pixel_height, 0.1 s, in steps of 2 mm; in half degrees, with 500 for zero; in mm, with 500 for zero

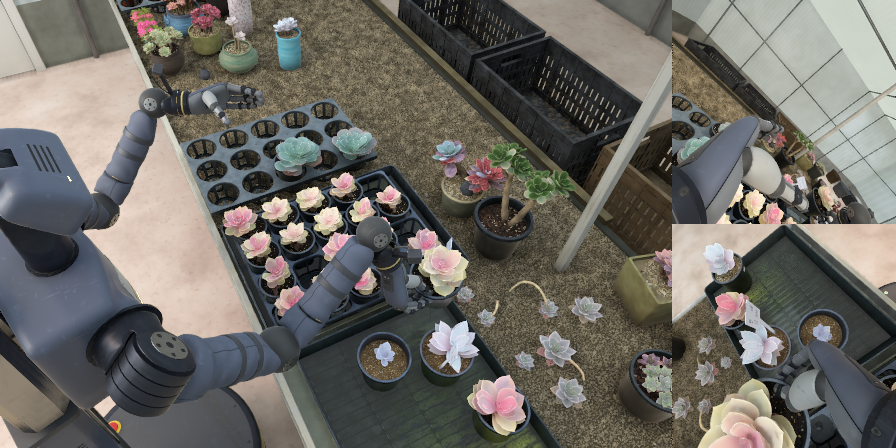R 203 1029 636, 75 62 24, -28 62 -74, 1, tips 15 37 123, 21 52 126, 5 55 125, -13 51 122, -27 49 109. L -223 806 1025, 82 5 -58, -58 3 -81, 96, tips 15 12 123, 21 -106 124, 4 -106 125, -13 -107 122, -28 -104 102. Camera 1903, 0 77 64, 100 0 0

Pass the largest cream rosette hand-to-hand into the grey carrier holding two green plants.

R426291448501500499499t504539478i498474485m500486492r502490495l499501500 L240100559500500500500
